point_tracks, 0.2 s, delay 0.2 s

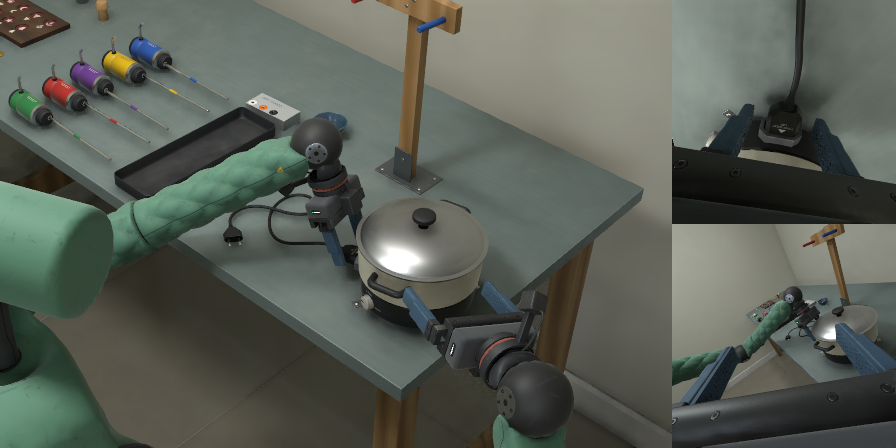R 150 93 1426, -39 -53 76, 90 -4 43, 110. L 26 42 1943, 27 85 44, 52 -52 68, 66. Camera 1290, 3 -78 -62
0: (496.3, 351.4, 1.335)
1: (407.0, 298.2, 1.397)
2: (492.3, 291.5, 1.454)
10: (330.9, 188.2, 1.890)
11: (361.8, 234.3, 1.972)
12: (337.0, 259.9, 1.914)

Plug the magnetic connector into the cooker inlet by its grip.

0: (496.2, 351.4, 1.335)
1: (406.8, 298.1, 1.397)
2: (492.2, 291.4, 1.454)
10: (328.1, 182.7, 1.886)
11: (359.1, 229.1, 1.968)
12: (334.2, 254.7, 1.910)
